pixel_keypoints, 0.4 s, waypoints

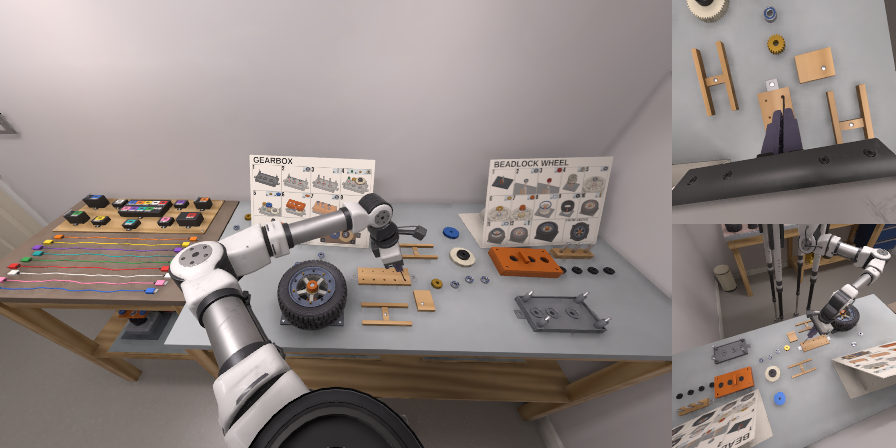R 179 121 684, 41 68 61, -2 68 -73, 2. Base. Head 0 42. Camera 628, 0 -74 -67

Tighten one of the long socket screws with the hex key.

R546513457556550468558556477 B500500500
